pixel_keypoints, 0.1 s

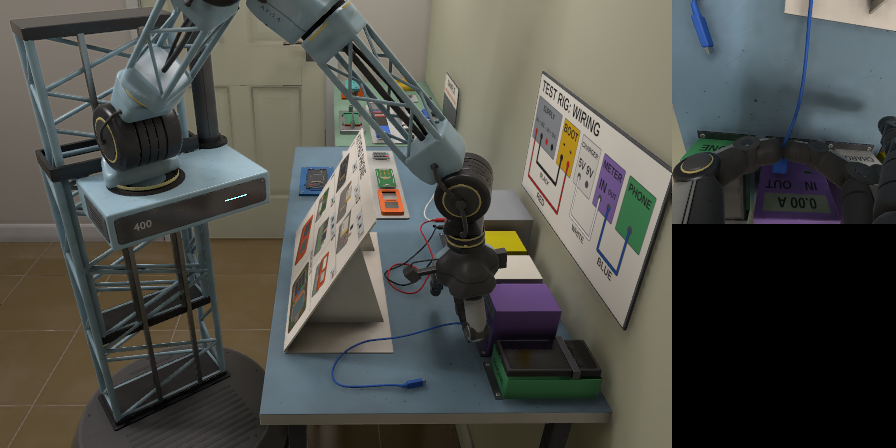R 228 179 983, 14 84 52, -8 -52 85, 0, tips 0 -13 158, 30 110 168, 0 8 160, -30 114 166. Base. Camera 683, 1 -87 -49

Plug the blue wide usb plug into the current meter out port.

R635570501638657501634646501t500504498i500501499m500493497r500503498 B500500500
